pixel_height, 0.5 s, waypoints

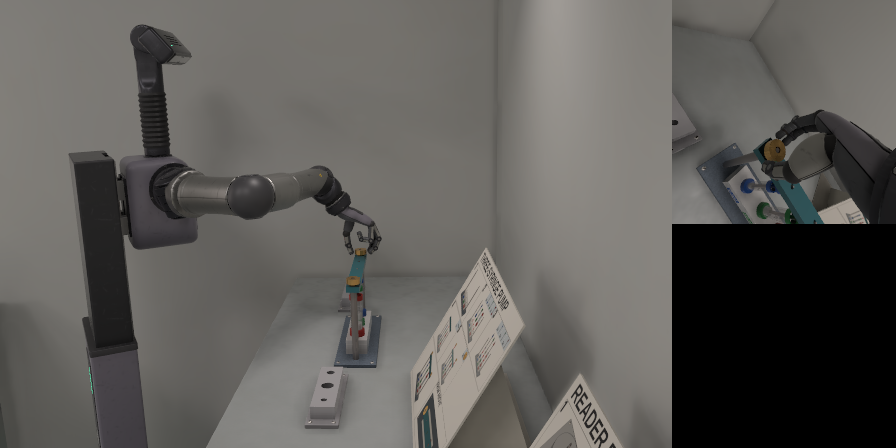R 43 416 1614, -1 100 0, 99 1 13, 33, tips 13 16 104, 20 62 105, 5 62 105, -9 34 55. Base. Camera 604, -1 21 98, 100 4 0

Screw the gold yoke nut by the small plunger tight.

R359248188453486490501t499499500i500500500r500500499 B500500500
